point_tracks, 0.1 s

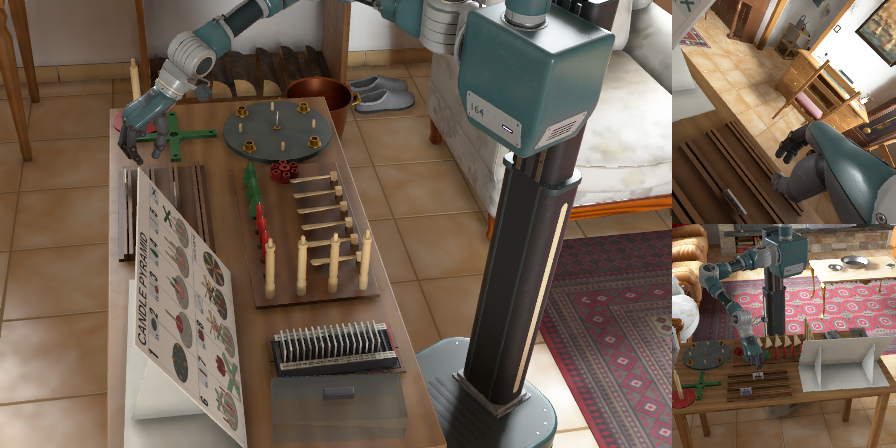R -380 -139 1740, -10 79 60, -86 24 -45, 21, tips 15 29 124, 24 64 125, 6 64 126, -10 41 66, -22 39 60. Base. Camera 1155, 5 -78 -63
0: (143.2, 101.3, 1.669)
1: (155.1, 151.9, 1.750)
2: (135.7, 155.9, 1.731)
3: (0.015, 0.029, 0.124)
4: (0.024, 0.064, 0.125)
5: (0.006, 0.064, 0.126)
6: (-0.010, 0.041, 0.066)
7: (-0.022, 0.039, 0.060)
base: (0.000, 0.000, 0.000)

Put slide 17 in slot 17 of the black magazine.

0: (127.8, 106.7, 1.708)
1: (140.1, 156.4, 1.788)
2: (119.7, 157.6, 1.777)
7: (-0.021, 0.039, 0.060)
